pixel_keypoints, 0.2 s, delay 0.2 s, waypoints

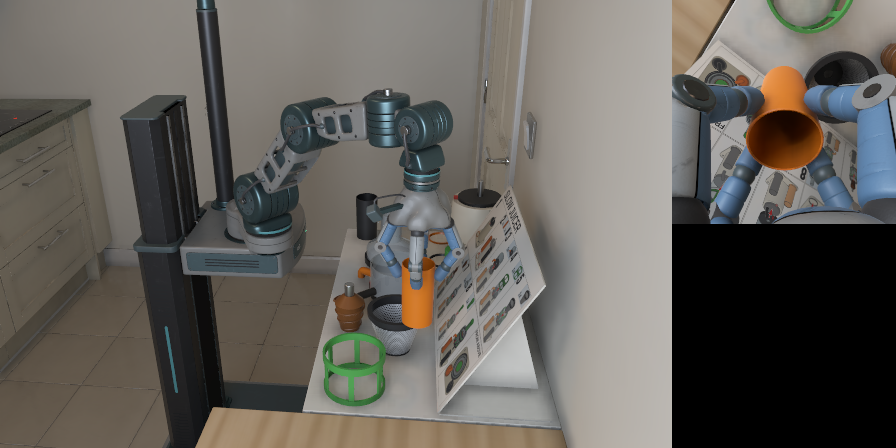R 144 81 1111, 2 91 42, 21 -41 89, 51, tips 0 -35 157, 35 0 157, 0 36 157, -34 0 156. Base. Camera 761, -2 -91 -42

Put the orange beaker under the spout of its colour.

R588429567584529571588509557t500511496i482500494m500482494r517500494 B500500500
